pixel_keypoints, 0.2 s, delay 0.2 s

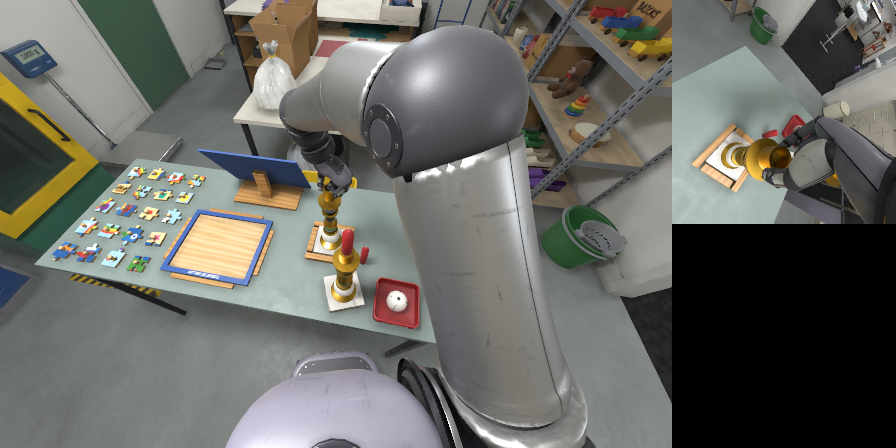R -12 -78 550, -26 46 85, 92 39 7, 17, tips 12 17 105, 12 56 105, 6 37 53, -8 36 46. Base. Head -5 57. Camera 680, 0 -55 -83

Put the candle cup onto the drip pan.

R500407477490446505495456492t503515497i502486496m500500500r500500500 B500500500 E501499
